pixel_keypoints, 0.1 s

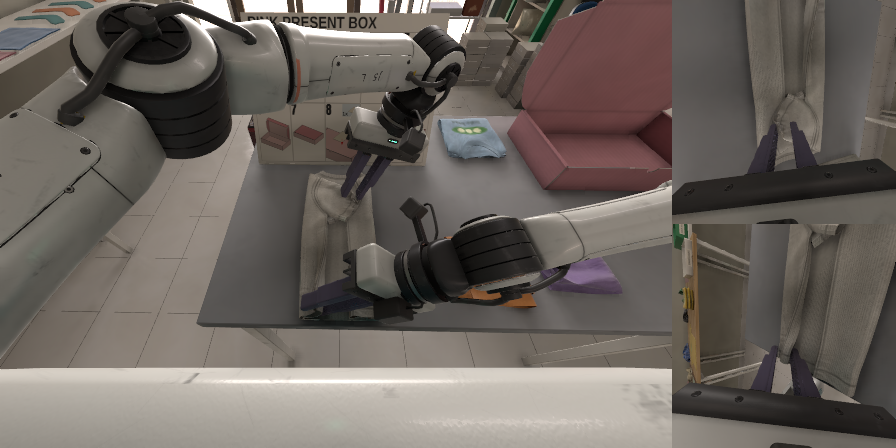R -31 129 387, -71 39 59, 71 43 56, 24. L 36 -70 511, -34 53 77, -94 -11 -34, 24. Base. Head 0 55. Camera 1218, 0 -57 -82

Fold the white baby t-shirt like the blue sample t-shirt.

R539590489468612495492623499 L543381498507446500526451499 B500500500
